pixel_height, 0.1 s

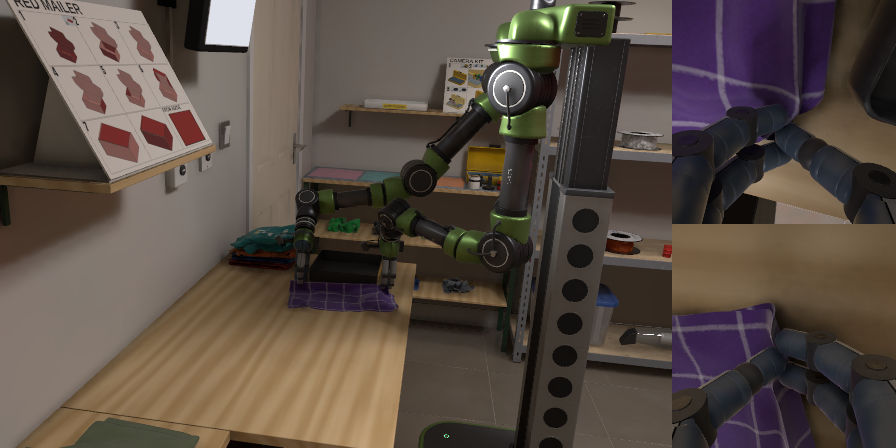R -77 647 1712, -4 97 -22, 2 22 97, 0, tips 0 -7 145, 12 4 146, -12 3 146. L 177 649 1714, -1 100 -5, -3 5 100, 0, tips 0 3 145, 12 -6 147, -12 -1 145. Base. Camera 678, 1 27 96, 100 -4 0

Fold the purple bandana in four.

R298282030500500500500t500522488i500484492m500484492 L385285028500500500500t500479487i500519491m500513493 B501487501
